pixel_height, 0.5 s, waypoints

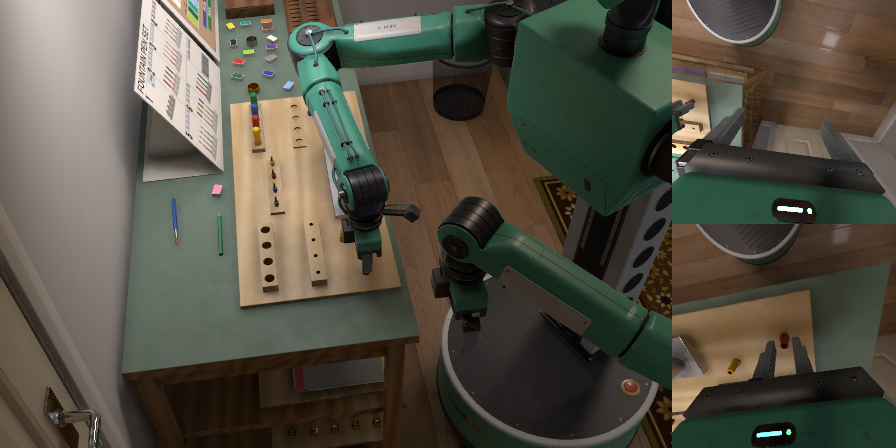R 18 1181 985, 0 100 0, 13 0 -99, 24. L 157 986 701, 0 100 0, 13 0 -99, 110. Base. Camera 1230, -3 73 68, 100 4 0

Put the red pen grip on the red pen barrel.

R365264037499500501500 L457316244 B500500500
